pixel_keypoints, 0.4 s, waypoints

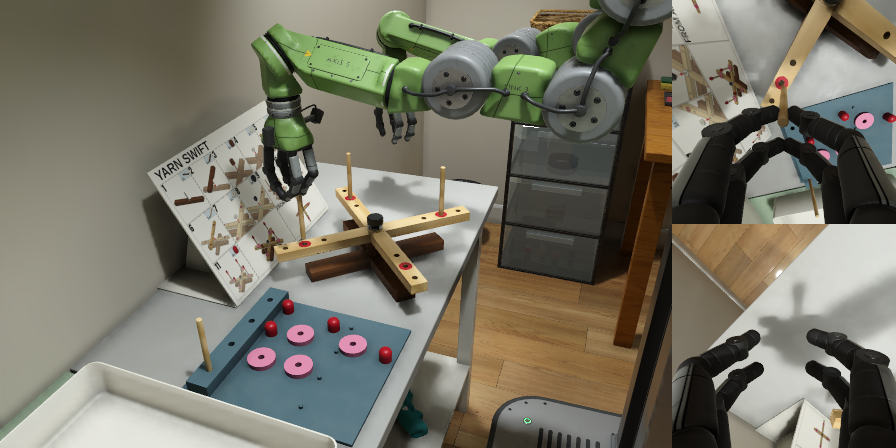R 149 -229 1526, 5 87 49, 41 43 -80, 45, tips 19 -30 147, 18 30 147, -18 30 146, -18 -30 146. L -82 -62 1117, 5 87 49, 73 31 -61, 5, tips 19 9 146, 18 -11 146, -18 -5 145, -18 6 145. Base. Camera 703, -5 -87 -49

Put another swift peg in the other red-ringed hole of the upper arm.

R557295500550357502565371498i500500500m500500500r500499500 L454353511463445512456441509t500490496i500515494m500513493r500487494 B500500500
